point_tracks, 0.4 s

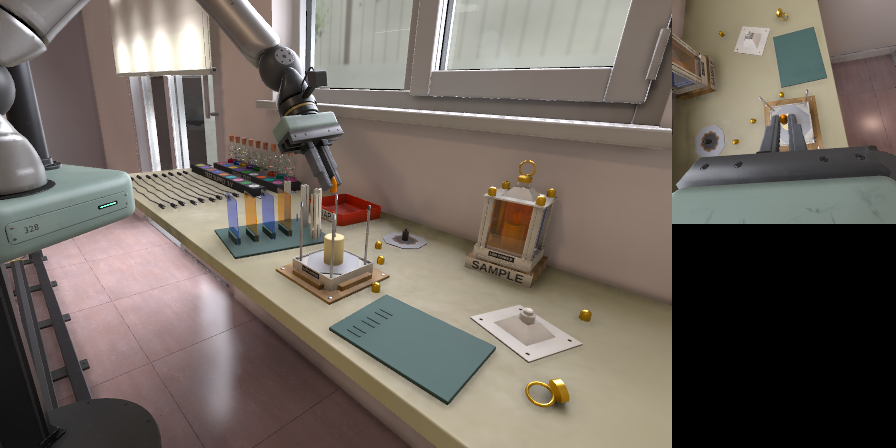R -10 -74 625, 40 91 -9, -75 27 -60, 11. Base. Camera 1052, 5 -94 -33
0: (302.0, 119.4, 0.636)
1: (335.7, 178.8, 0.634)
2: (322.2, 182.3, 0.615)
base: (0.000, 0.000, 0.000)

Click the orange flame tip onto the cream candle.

0: (304.6, 153.3, 0.662)
1: (334.9, 210.3, 0.646)
2: (326.6, 212.2, 0.633)
